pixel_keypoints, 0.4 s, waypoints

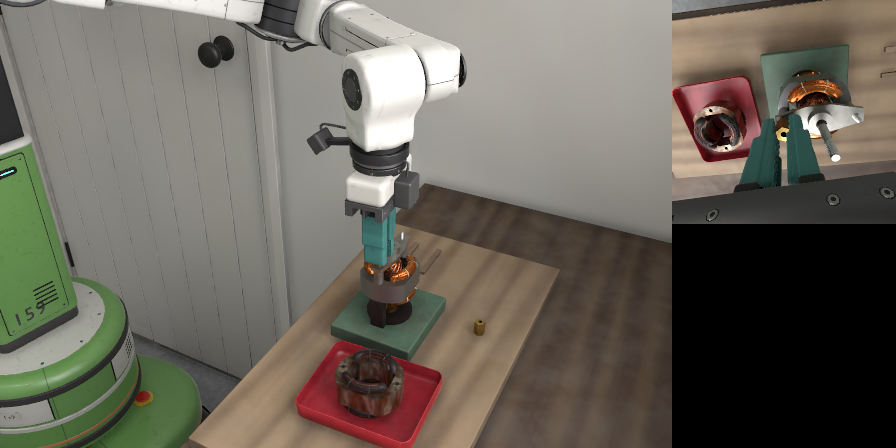R 55 33 888, 3 84 54, 43 -50 75, 12. Camera 677, -3 -84 -54

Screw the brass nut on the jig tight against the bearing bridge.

R542413501534539512548535489
